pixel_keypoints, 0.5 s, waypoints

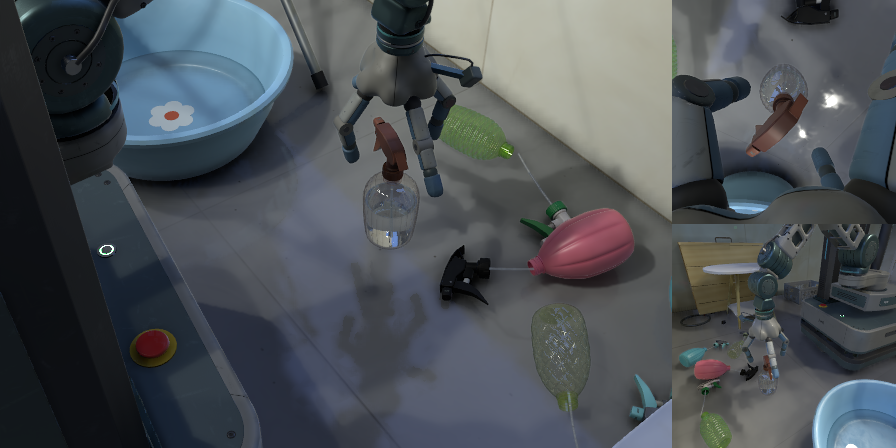R 81 -117 1197, 0 70 72, -93 27 -26, 102, tips 0 -59 158, 124 0 139, 0 62 158, -124 0 138. Camera 966, 0 -70 -72

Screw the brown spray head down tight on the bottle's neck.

R561276506582372501531392511t500524500i500500500m500478500r501500500
